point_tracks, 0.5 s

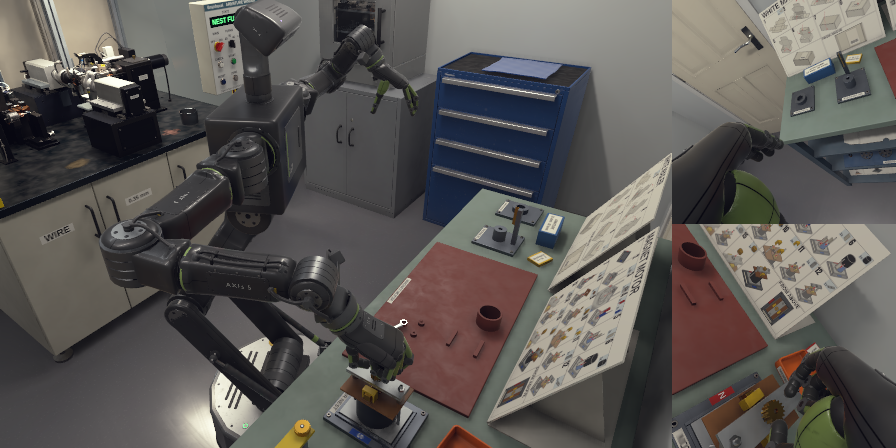R 71 251 805, -1 83 55, 99 8 -11, 13, tips 18 27 107, 18 67 108, 6 44 72, -10 40 63, -22 40 56. L 171 -338 1412, 1 85 53, -99 -7 13, 96, tips 15 12 123, 21 -106 124, 4 -106 125, -13 -107 122, -28 -104 102. Base. Camera 775, -1 -85 -53
0: (381.4, 319.5, 0.738)
1: (367.0, 369.1, 0.807)
2: (386.6, 371.4, 0.803)
3: (0.018, 0.027, 0.107)
4: (0.018, 0.067, 0.108)
5: (0.006, 0.044, 0.072)
6: (-0.010, 0.040, 0.063)
7: (-0.022, 0.040, 0.056)
10: (394.6, 68.9, 1.348)
11: (372.9, 109.1, 1.420)
12: (411.9, 110.7, 1.405)
13: (0.015, 0.012, 0.123)
14: (0.021, -0.106, 0.124)
15: (0.004, -0.106, 0.125)
16: (-0.013, -0.107, 0.122)
17: (-0.028, -0.104, 0.102)
base: (0.000, 0.000, 0.000)

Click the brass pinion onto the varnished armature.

0: (382.3, 307.9, 0.726)
1: (367.5, 359.2, 0.794)
2: (387.6, 361.5, 0.790)
3: (0.017, 0.027, 0.106)
5: (0.006, 0.043, 0.073)
6: (-0.010, 0.040, 0.065)
7: (-0.022, 0.040, 0.059)
10: (394.5, 68.9, 1.348)
11: (372.9, 109.1, 1.420)
12: (411.9, 110.6, 1.405)
